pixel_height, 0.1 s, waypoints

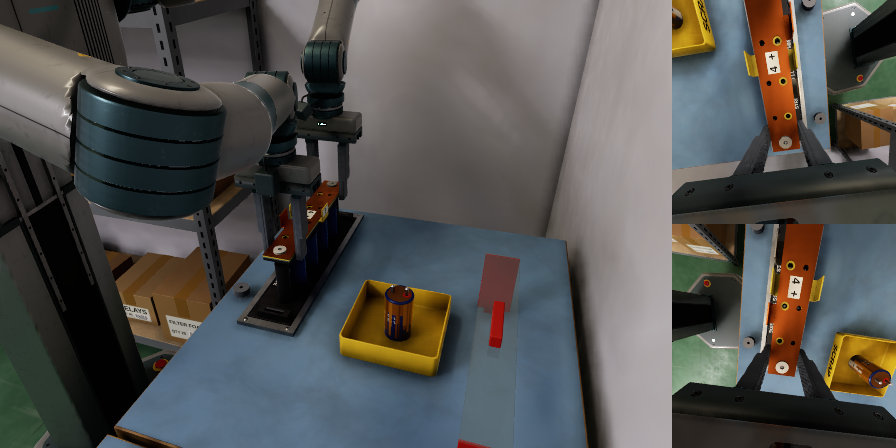R -102 450 673, 0 100 0, 94 0 -33, 48. L -29 449 881, 0 100 0, -94 0 33, 48. Base. Camera 557, -2 52 86, 100 3 0

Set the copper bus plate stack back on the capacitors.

R285253095500500500490 L328195096500499499490 B500499500
